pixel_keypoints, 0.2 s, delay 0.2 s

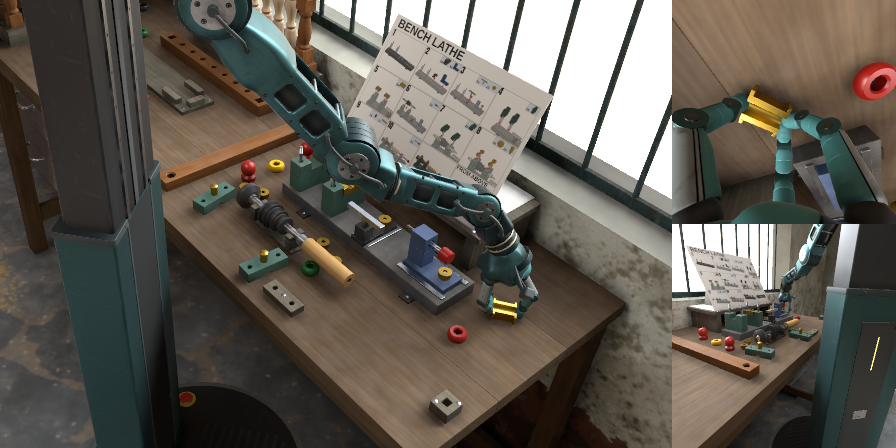R 304 160 1535, -8 77 63, -97 -21 13, 28, tips 0 -54 152, 5 3 150, -6 3 151. Base. Camera 1093, 7 -77 -64

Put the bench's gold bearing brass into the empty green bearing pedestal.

R665516488665590489638581490t500531493i475485478m528484475 B500500500
